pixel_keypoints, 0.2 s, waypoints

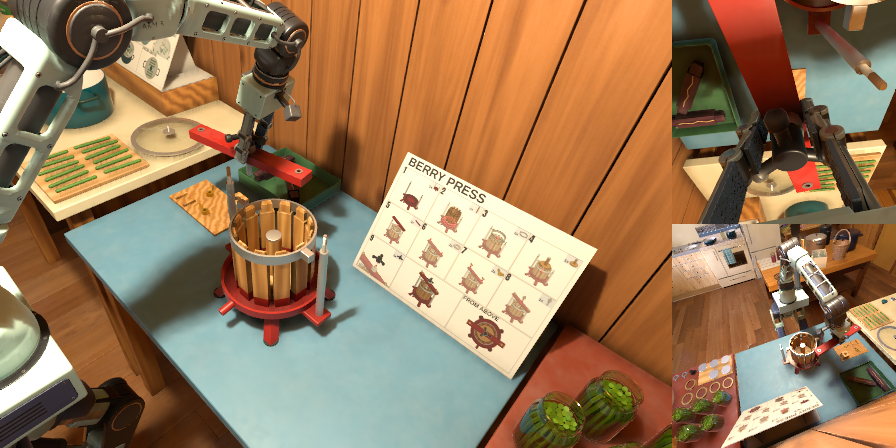R -185 -162 956, -34 59 73, -52 53 -67, 40. Base. Camera 787, 7 -75 -66

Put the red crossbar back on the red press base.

R430315453424378452411389465
